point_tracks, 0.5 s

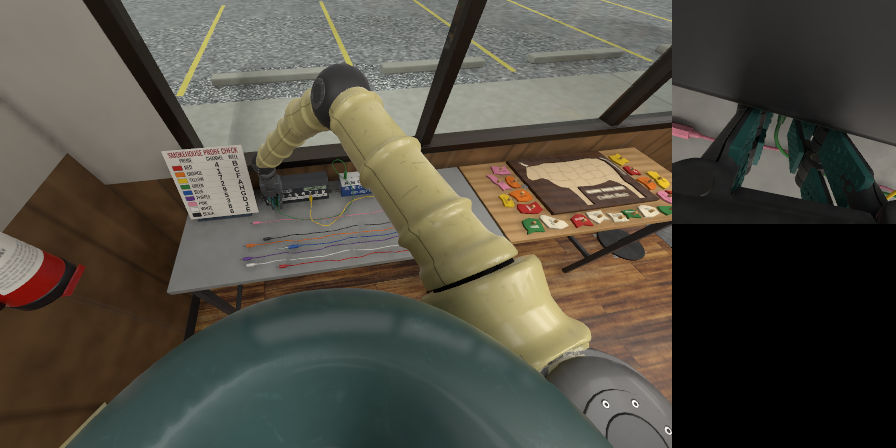R -268 -94 1015, -1 57 82, 99 -13 10, 20. Base. Head -6 55. Camera 826, 0 -57 -82
0: (269.7, 183.2, 0.917)
1: (271.4, 202.7, 1.013)
2: (280.3, 201.6, 1.017)
base: (0.000, 0.000, 0.000)
head: (-0.100, 0.964)

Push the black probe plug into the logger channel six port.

0: (263.8, 176.2, 0.840)
1: (266.7, 199.1, 0.933)
2: (275.8, 195.7, 0.944)
head: (-0.102, 0.963)
